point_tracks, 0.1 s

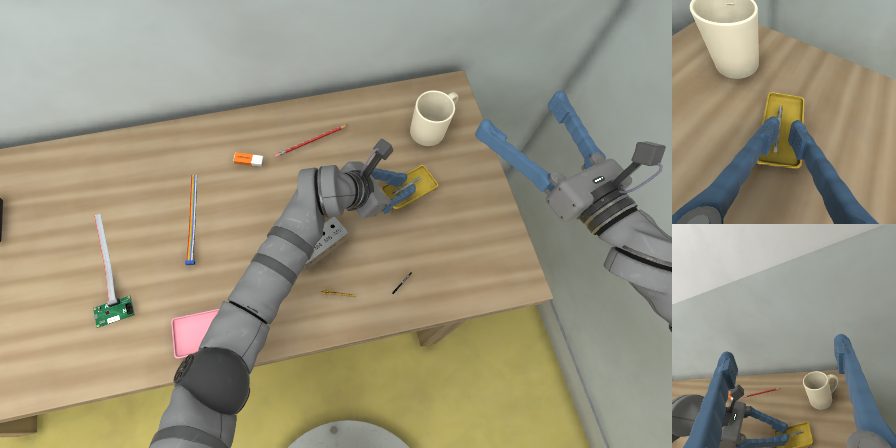R 269 -155 704, -47 -79 40, 87 -37 32, 124. L 135 -77 989, 64 -10 76, 51 80 -32, 14. Camera 919, 1 -38 -92
0: (577.6, 178.2, 0.656)
1: (482.8, 131.0, 0.681)
2: (558.3, 101.1, 0.726)
10: (367.0, 187.8, 0.898)
11: (406.6, 191.6, 0.984)
12: (397.3, 178.7, 0.995)

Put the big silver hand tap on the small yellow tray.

10: (363.2, 181.0, 0.862)
11: (410.3, 193.7, 0.941)
12: (389.3, 164.5, 0.965)
